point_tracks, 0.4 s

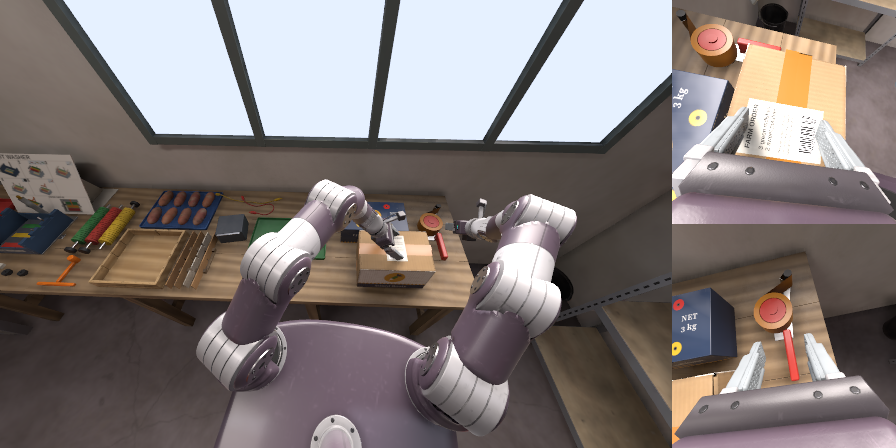R 481 12 897, 4 -2 100, 100 5 -4, 56. L 232 80 852, 64 48 61, -2 80 -60, 94. Base. Head 8 53. Camera 910, 0 -60 -80
0: (472.5, 227.2, 0.777)
1: (445.6, 225.5, 0.898)
2: (464.8, 226.4, 0.895)
10: (379.6, 229.6, 0.779)
11: (398.2, 257.3, 0.817)
12: (393.9, 231.7, 0.886)
base: (0.000, 0.000, 0.000)
head: (0.138, 0.919)

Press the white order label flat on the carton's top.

0: (472.6, 227.2, 0.777)
1: (445.7, 225.5, 0.898)
2: (464.9, 226.4, 0.895)
10: (376.8, 220.8, 0.738)
11: (396.4, 250.5, 0.776)
12: (392.0, 224.1, 0.845)
